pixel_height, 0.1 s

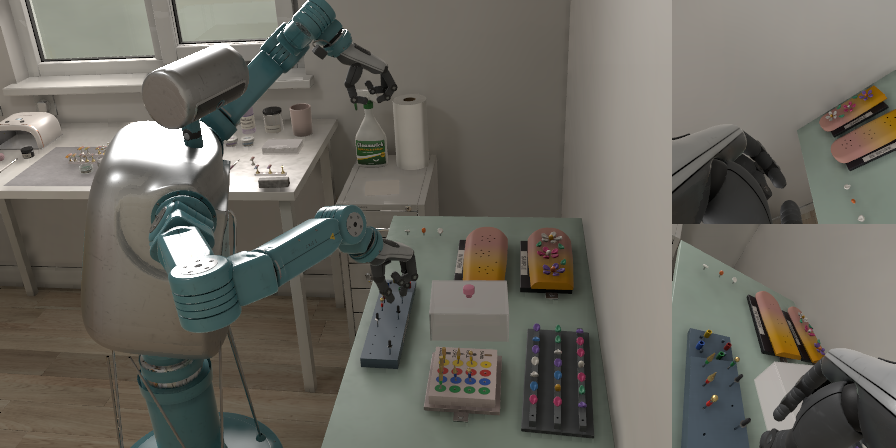R 42 786 1251, 5 100 3, 84 -6 54, 5, tips 15 32 125, 15 61 125, 6 43 74. L 28 542 1622, 0 100 0, -100 0 -10, 8, tips 18 -31 106, 18 -63 108, 6 -43 74. Base. Camera 879, -4 45 89, 100 9 0

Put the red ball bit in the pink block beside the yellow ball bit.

R384282092501500500499t500500500i499500500m500500500 L371104337500500500501i501500500m500500500 B500500500
